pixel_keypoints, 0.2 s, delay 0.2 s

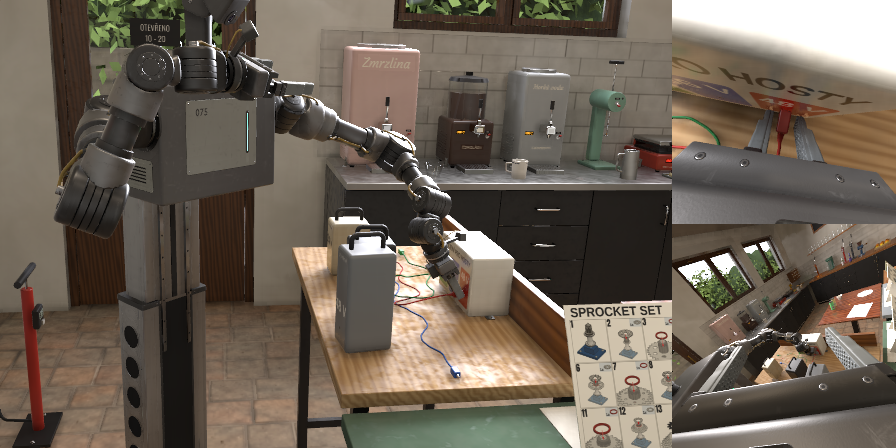R -94 -277 1313, 68 -11 73, 68 48 -56, 110. L 340 189 1952, 47 82 32, 16 28 -95, 30. Base. Camera 757, 4 -96 -27

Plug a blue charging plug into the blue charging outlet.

R400274500 L599532492620589490616580491 B500500500
